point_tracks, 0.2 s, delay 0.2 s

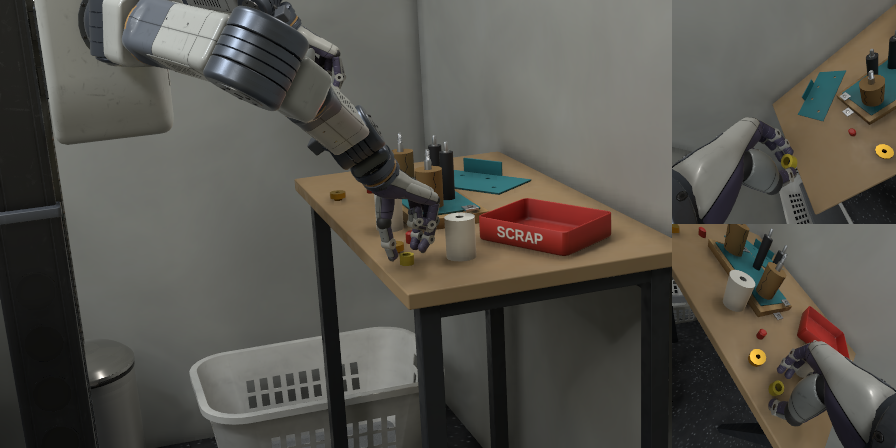R 107 35 1689, 7 95 30, 76 -25 60, 39, tips 15 20 124, 24 74 126, 6 73 125, -10 43 58, -22 40 52. L -25 -257 2183, 7 96 28, -97 13 -22, 14, tips 15 -31 124, 24 -61 125, 6 -60 125, -10 -43 56, -22 -41 51. Base. Camera 540, -8 -96 -28
0: (400.7, 169.9, 1.653)
1: (391.0, 251.0, 1.671)
2: (418.6, 240.9, 1.707)
3: (0.015, 0.020, 0.124)
4: (0.024, 0.074, 0.126)
5: (0.006, 0.073, 0.125)
6: (-0.010, 0.043, 0.058)
7: (-0.022, 0.040, 0.052)
10: (317.9, 31.3, 2.149)
11: (314.0, 93.6, 2.179)
12: (330.8, 91.7, 2.186)
13: (0.015, -0.031, 0.124)
14: (0.024, -0.061, 0.125)
15: (0.006, -0.060, 0.125)
16: (-0.010, -0.043, 0.056)
17: (-0.022, -0.041, 0.051)
base: (0.000, 0.000, 0.000)

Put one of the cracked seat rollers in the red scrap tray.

0: (397.8, 126.4, 1.675)
1: (384.5, 208.4, 1.688)
2: (419.1, 196.5, 1.735)
3: (0.015, 0.012, 0.124)
4: (0.024, 0.082, 0.126)
5: (0.006, 0.082, 0.125)
6: (-0.010, 0.040, 0.064)
7: (-0.022, 0.039, 0.057)
10: (317.8, 31.3, 2.149)
11: (317.4, 93.2, 2.181)
12: (327.2, 92.1, 2.185)
13: (0.016, -0.040, 0.122)
14: (0.023, -0.055, 0.124)
15: (0.006, -0.055, 0.123)
17: (-0.021, -0.040, 0.052)
